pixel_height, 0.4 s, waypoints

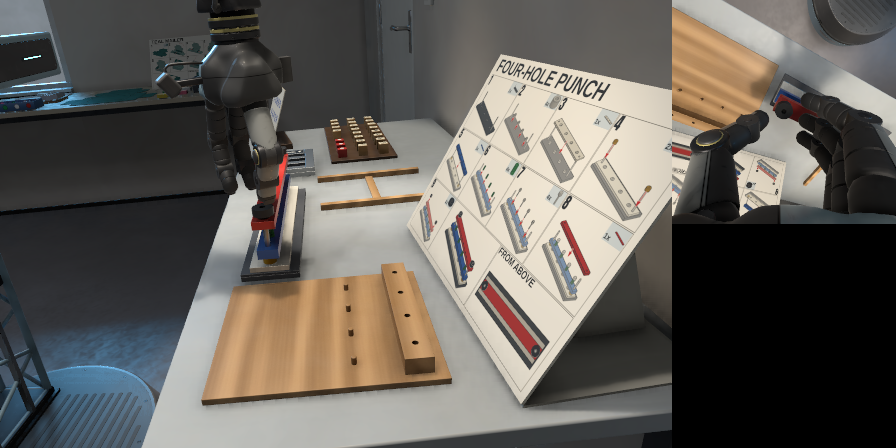R -123 213 652, 0 100 0, -45 0 90, 40, tips 0 -33 176, 30 30 178, 0 31 178, -30 30 178. Base. Camera 360, -3 40 91, 100 8 0

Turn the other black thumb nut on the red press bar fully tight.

R257183140500500500499t500501500i500500500m500500500r500500500
